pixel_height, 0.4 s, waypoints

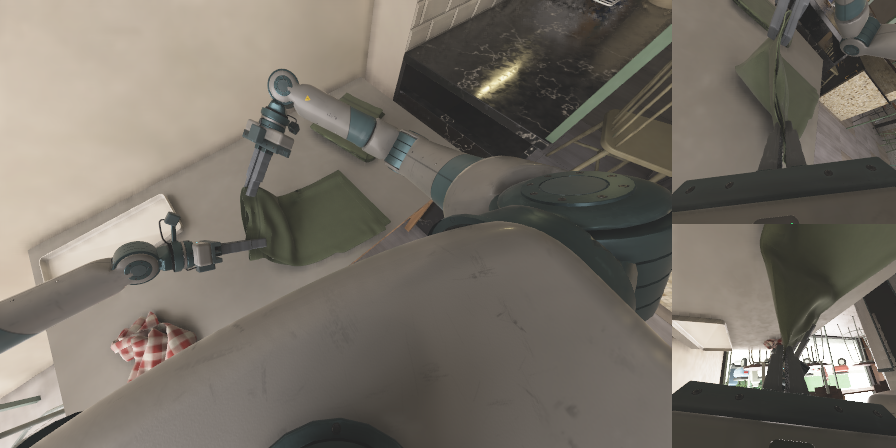R -225 497 329, -41 59 -70, 77 -19 -61, 5. L -209 589 217, 73 57 37, 67 -68 -29, 6. Base. Head -28 65. Camera 687, 0 91 42, 100 0 0

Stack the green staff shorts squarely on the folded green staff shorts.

R252187190496501506495 L268238118479478506499 B500500500
